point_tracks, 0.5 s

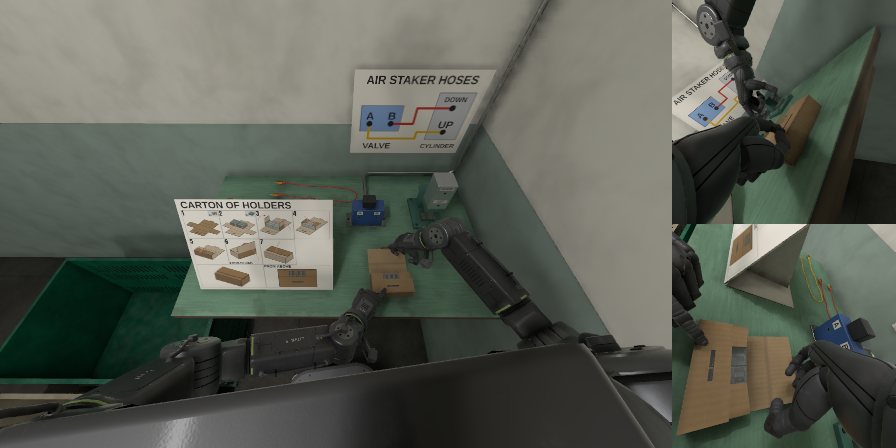R 211 109 744, 15 67 72, -75 -39 53, 20, tips 14 16 91, 14 62 92, 5 36 62, -8 34 55, -18 33 50. L 106 235 709, 16 24 96, -57 82 -11, 0, tips 28 -66 79, 24 -93 102, 4 -34 54, -8 -32 49, -18 -32 46. Base. Camera 740, 0 -58 -82
0: (404.5, 233.2, 0.657)
1: (408.2, 260.8, 0.733)
2: (396.6, 254.8, 0.754)
3: (0.014, 0.016, 0.091)
4: (0.014, 0.062, 0.092)
5: (0.005, 0.036, 0.062)
6: (-0.008, 0.034, 0.055)
7: (-0.018, 0.033, 0.050)
10: (369.7, 305.3, 0.594)
11: (368.7, 304.5, 0.707)
12: (372.4, 298.8, 0.710)
13: (0.028, -0.066, 0.079)
14: (0.024, -0.093, 0.102)
15: (0.004, -0.034, 0.054)
16: (-0.008, -0.032, 0.049)
17: (-0.018, -0.032, 0.046)
base: (0.000, 0.000, 0.000)

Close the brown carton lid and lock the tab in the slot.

0: (407.7, 218.4, 0.705)
1: (408.3, 244.8, 0.786)
2: (398.8, 239.5, 0.805)
3: (0.014, 0.018, 0.090)
4: (0.014, 0.058, 0.091)
5: (0.005, 0.037, 0.061)
10: (369.9, 305.1, 0.597)
11: (368.3, 304.9, 0.711)
12: (372.0, 299.2, 0.713)
13: (0.028, -0.065, 0.079)
14: (0.024, -0.085, 0.104)
